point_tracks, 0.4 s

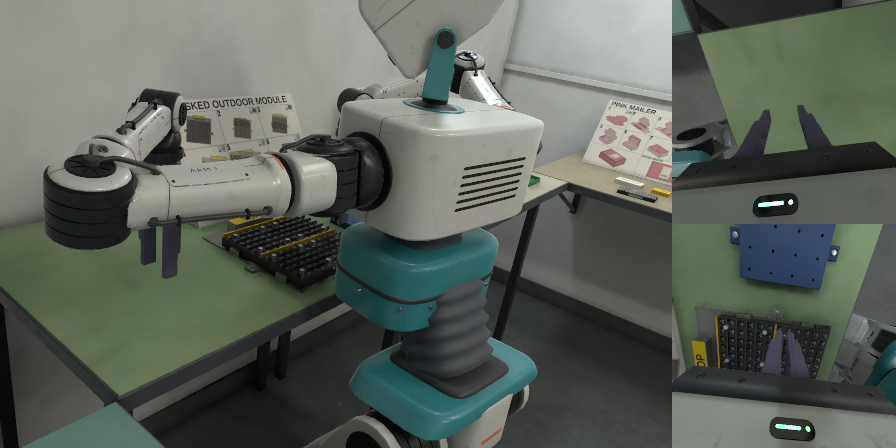R 10 -18 1310, -12 92 38, 76 34 -56, 8. L -298 66 957, -13 92 38, -76 -34 56, 50. Base. Camera 551, 13 -92 -38
0: (345.9, 165.4, 1.264)
1: (334.5, 213.2, 1.318)
2: (343.8, 217.2, 1.302)
10: (158.8, 195.6, 0.912)
11: (145.9, 254.5, 0.976)
12: (170.3, 270.2, 0.938)
base: (0.000, 0.000, 0.000)

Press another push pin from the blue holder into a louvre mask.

0: (343.7, 169.6, 1.263)
1: (333.4, 217.8, 1.314)
2: (340.0, 220.7, 1.303)
10: (158.9, 195.5, 0.912)
11: (146.2, 254.5, 0.977)
12: (170.5, 270.1, 0.938)
